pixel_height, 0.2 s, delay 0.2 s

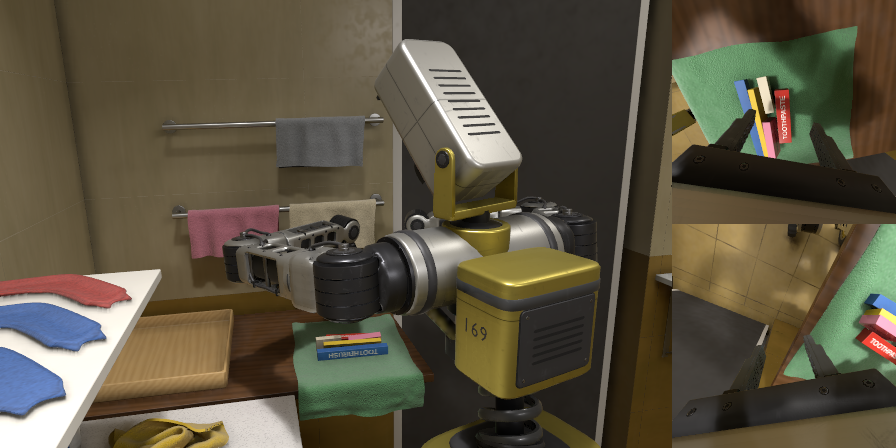R 197 484 1179, 0 100 0, -70 0 -72, 54. L -6 473 1103, -8 100 5, 27 -3 96, 76. Base. Camera 571, -1 23 97, 100 3 0

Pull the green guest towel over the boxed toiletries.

R413298086503517499500 L331308098509467502497 B500500500
